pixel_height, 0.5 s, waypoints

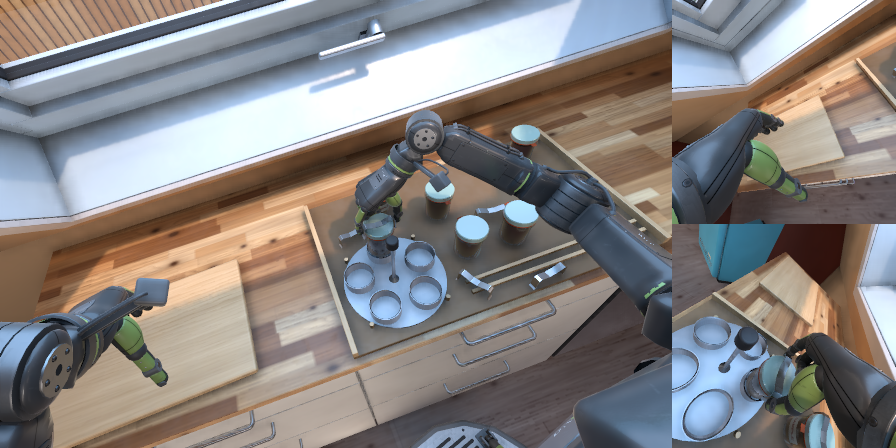R -1 594 472, -2 100 0, -95 -1 -30, 48, tips 14 4 125, 16 89 126, 7 45 63, -10 43 56, -22 42 51. L -320 414 170, 0 100 0, 53 0 -85, 96, tips 15 12 123, 21 -106 124, 4 -106 125, -13 -107 122, -28 -104 102. Base. Camera 720, -12 77 63, 99 16 0

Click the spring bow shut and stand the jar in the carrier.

R378229103500500500485t503532496i502469496m500499500r500500500l500500500 L149338306t500500500 B500500500
